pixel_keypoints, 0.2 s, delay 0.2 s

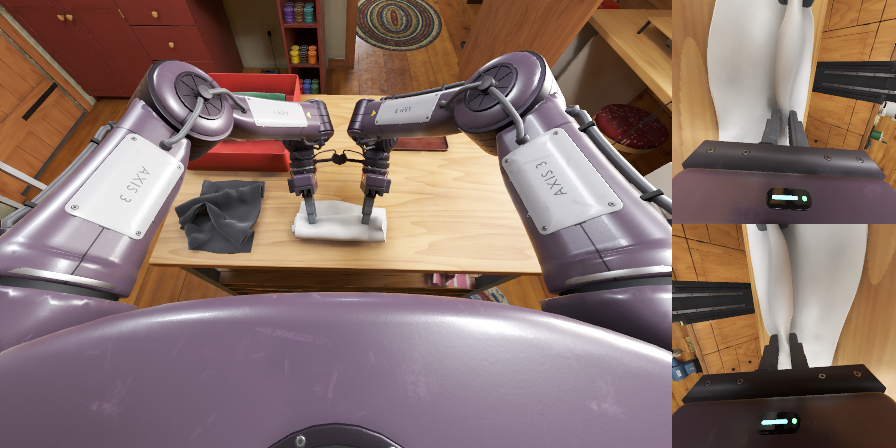R 79 -15 648, -15 95 29, 0 -29 96, 15. L -63 -15 648, 14 95 29, 0 29 -96, 12. Base. Head 0 63. Camera 601, 0 -46 -89

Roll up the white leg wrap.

R537420510529488515527484503 L468421507475489513476486501 B500500500 E500500
